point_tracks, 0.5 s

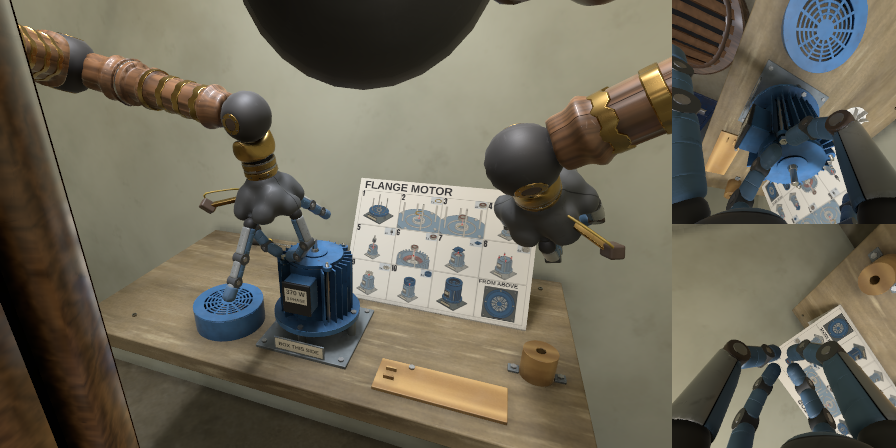R 364 5 685, 55 27 79, -83 8 55, 19, tips 0 -19 179, 19 0 178, 0 19 178, -20 0 178. L -101 65 813, 16 85 50, -82 -17 55, 14, tips 0 16 163, 144 0 159, 0 -17 163, -146 0 157. Base. Camera 569, -2 -92 -39
0: (542.8, 204.1, 0.590)
1: (566.7, 225.3, 0.675)
2: (540.4, 227.2, 0.696)
3: (0.000, -0.019, 0.179)
4: (0.019, 0.000, 0.178)
5: (0.000, 0.019, 0.178)
6: (-0.020, 0.000, 0.178)
10: (269.3, 202.7, 0.753)
11: (277.5, 254.2, 0.822)
12: (290.4, 257.9, 0.803)
13: (0.000, 0.016, 0.163)
14: (0.144, 0.000, 0.159)
15: (0.000, -0.017, 0.163)
16: (-0.146, 0.000, 0.157)
base: (0.000, 0.000, 0.000)

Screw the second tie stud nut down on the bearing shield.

0: (542.7, 204.2, 0.590)
1: (566.7, 225.4, 0.675)
2: (540.3, 227.3, 0.696)
10: (274.3, 200.2, 0.764)
11: (276.0, 259.3, 0.806)
12: (291.7, 254.0, 0.819)
14: (0.147, 0.000, 0.157)
16: (-0.146, 0.000, 0.158)
